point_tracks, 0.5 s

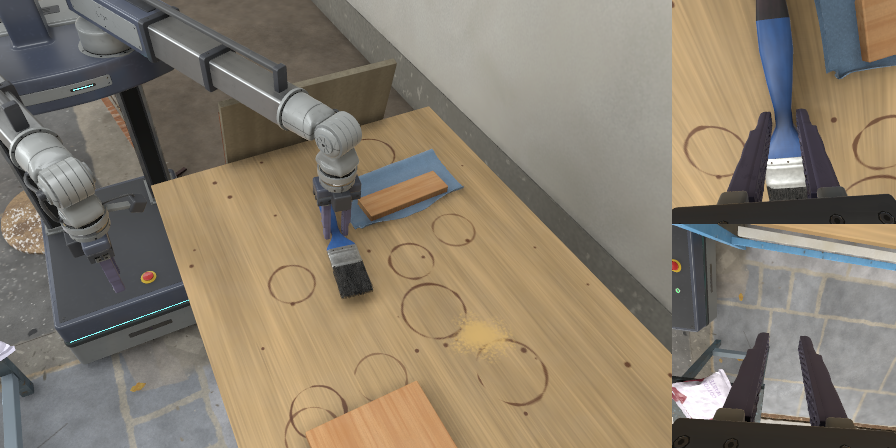R -400 98 937, -2 66 75, 47 66 -58, 30. L 0 14 1020, -2 67 75, 96 -19 19, 25. Camera 1602, 1 -66 -75
0: (92.9, 234.0, 0.847)
1: (111.8, 266.9, 0.951)
2: (118.1, 287.0, 0.922)
10: (335.8, 186.2, 0.930)
11: (345.6, 227.7, 1.024)
12: (323.9, 232.0, 1.015)

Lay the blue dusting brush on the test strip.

0: (92.8, 234.2, 0.848)
1: (111.7, 267.1, 0.952)
2: (118.0, 287.1, 0.923)
10: (354.1, 166.9, 0.965)
11: (356.5, 211.0, 1.054)
12: (346.6, 210.3, 1.055)
